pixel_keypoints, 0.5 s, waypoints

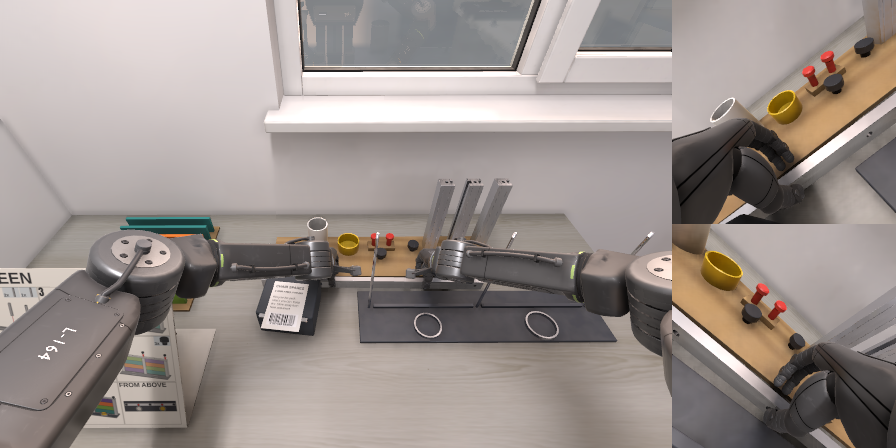R 210 130 784, 0 73 69, 2 -69 73, 24, tips 13 21 105, 20 58 105, 6 58 106, -8 34 55, -18 33 50. L -7 128 788, 12 72 68, -2 69 -73, 24, tips 13 -21 104, 20 -58 105, 5 -58 105, -8 -34 55, -18 -33 50. Base. Head 0 43. Camera 665, 0 -73 -68

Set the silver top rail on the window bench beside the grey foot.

R595533508586592511584574504t500504500i499499501m500496500l500500499 L489531509496590512496571504t500497500i500502500m500503500r500500500l500500499 B500500500
